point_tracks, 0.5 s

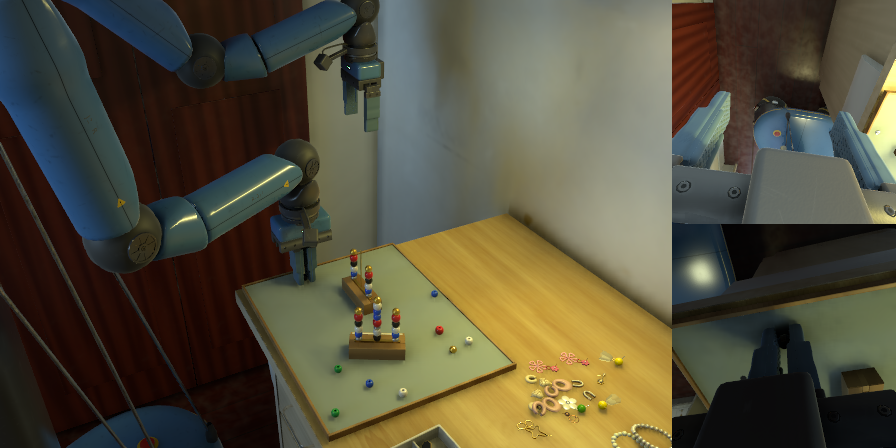R -57 91 1163, 3 86 52, 91 -24 34, 11. L 52 -223 1341, 3 86 51, 37 47 -80, 94. Base. Camera 695, -3 -86 -51
0: (299.3, 215.9, 1.101)
1: (295.2, 275.7, 1.157)
2: (311.3, 271.1, 1.168)
10: (359.3, 58.5, 1.279)
11: (371.2, 125.1, 1.295)
12: (349.1, 106.8, 1.387)
base: (0.000, 0.000, 0.000)

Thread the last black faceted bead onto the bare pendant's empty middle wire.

0: (311.3, 189.1, 1.058)
1: (307.2, 252.2, 1.115)
2: (322.2, 248.1, 1.125)
